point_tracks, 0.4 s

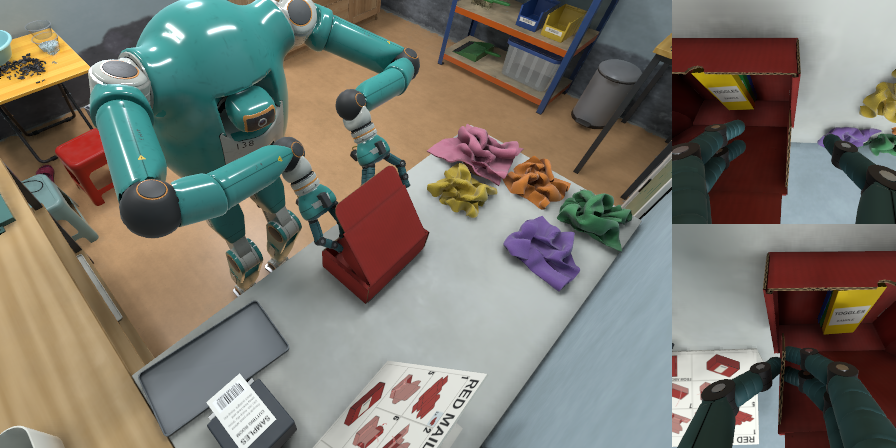R 12 46 875, 49 82 30, 67 -57 47, 0, tips 0 -9 144, 12 6 146, -12 3 145. L 141 -81 965, 45 85 26, 74 -52 42, 82, tips 0 50 146, 12 -49 147, -12 -49 147. Base. Camera 1633, 2 -61 -79
0: (314.0, 199.0, 0.839)
1: (337.4, 245.7, 0.870)
2: (343.3, 240.5, 0.880)
3: (0.000, -0.009, 0.144)
4: (0.012, 0.006, 0.146)
5: (-0.012, 0.003, 0.145)
10: (370.5, 147.8, 0.933)
11: (404.4, 181.3, 0.986)
12: (376.7, 201.0, 0.943)
13: (0.000, 0.050, 0.146)
14: (0.012, -0.049, 0.147)
15: (-0.012, -0.049, 0.147)
base: (0.000, 0.000, 0.000)

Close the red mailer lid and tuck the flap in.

0: (314.6, 199.5, 0.840)
1: (337.4, 246.3, 0.873)
2: (343.4, 240.9, 0.882)
3: (0.000, 0.018, 0.126)
4: (0.012, -0.021, 0.129)
5: (-0.012, -0.014, 0.137)
10: (387.5, 130.1, 0.945)
11: (410.0, 170.0, 1.012)
12: (385.3, 183.2, 0.953)
13: (0.000, 0.051, 0.146)
